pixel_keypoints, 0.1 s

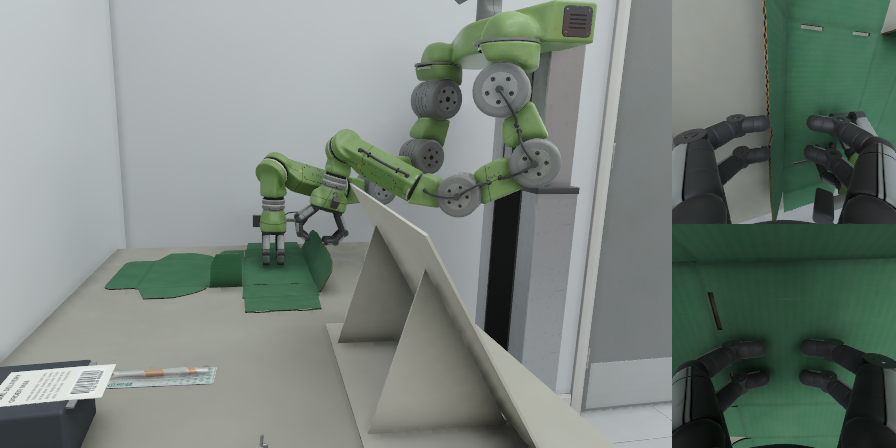R -170 109 1315, -4 98 19, 17 19 -97, 32, tips 18 -25 127, 18 23 127, -18 24 128, -18 -24 128. L -51 50 1259, -28 95 15, -95 -25 -21, 35, tips 18 30 130, 18 -22 127, -18 -22 127, -18 30 130. Base. Camera 364, 1 -98 -20

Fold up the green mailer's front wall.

R439505505439566508439576503t500498504i500504504m500503502r500497502 L491464501467526500489535501t500500500i500495504m500495504r500499501 B500500500
